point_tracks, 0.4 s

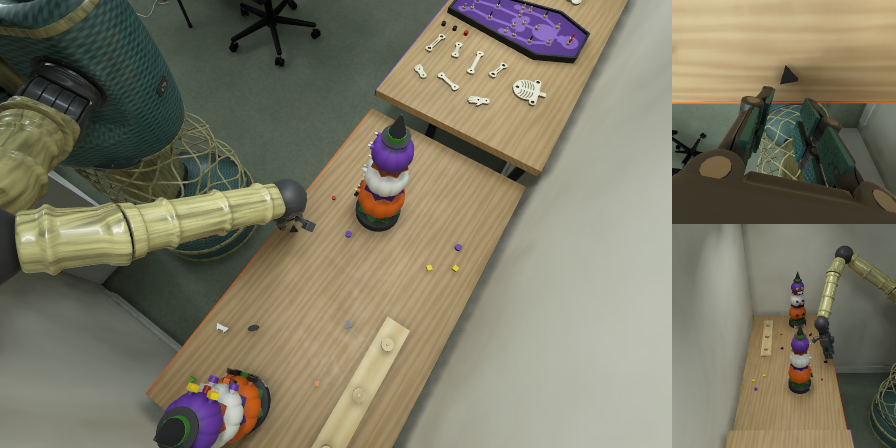R -142 -19 956, -16 16 97, -80 55 -22, 33. Base. Camera 947, -1 -38 -92
0: (285.8, 207.8, 0.839)
1: (293.1, 211.3, 0.962)
2: (277.5, 221.6, 0.951)
base: (0.000, 0.000, 0.000)

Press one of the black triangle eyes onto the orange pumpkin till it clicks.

0: (286.4, 208.1, 0.842)
1: (293.5, 211.8, 0.965)
2: (277.9, 222.0, 0.953)
